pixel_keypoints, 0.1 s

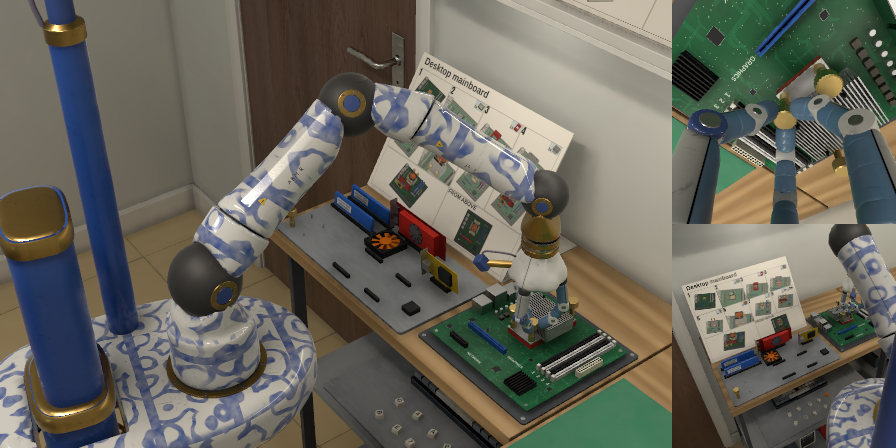R 326 161 1740, 4 82 57, 62 -47 63, 13, tips 0 -14 146, 14 6 146, -12 9 146. Base. Camera 1212, -4 -82 -57

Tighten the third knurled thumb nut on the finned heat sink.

R700556500691646503699638497t500518490i475488484m522486484
